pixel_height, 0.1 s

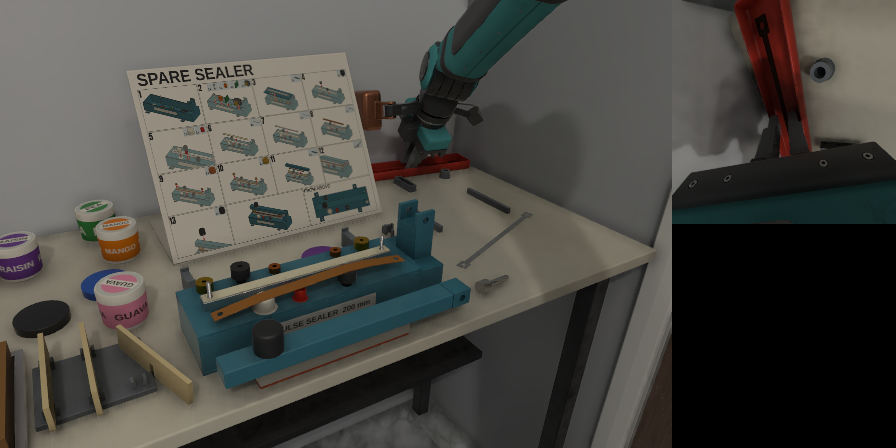R 146 356 989, -18 87 47, 31 50 -81, 13. Camera 379, 0 45 89, 100 0 0

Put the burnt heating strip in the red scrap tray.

R408161022500500500509
